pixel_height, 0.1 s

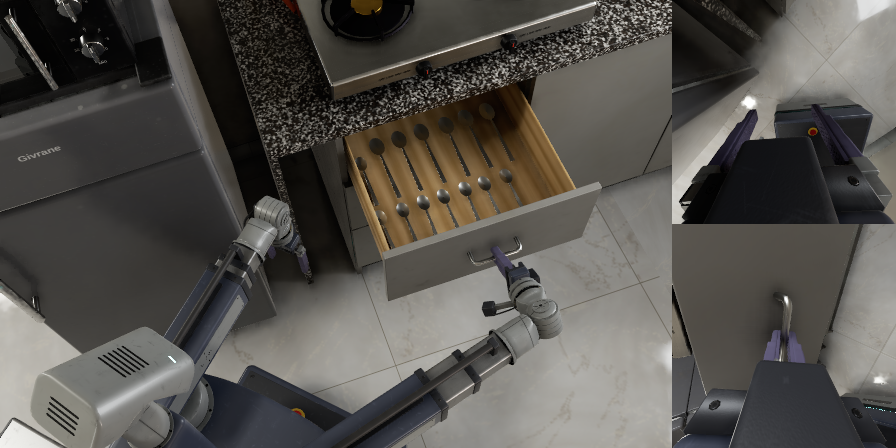R 211 1523 723, -26 51 82, 16 86 -48, 10. L -270 1641 787, 0 100 0, 89 0 -46, 80. Camera 1635, -8 88 47, 100 9 0

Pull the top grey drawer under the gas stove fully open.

R504276110499501500490 L287260000
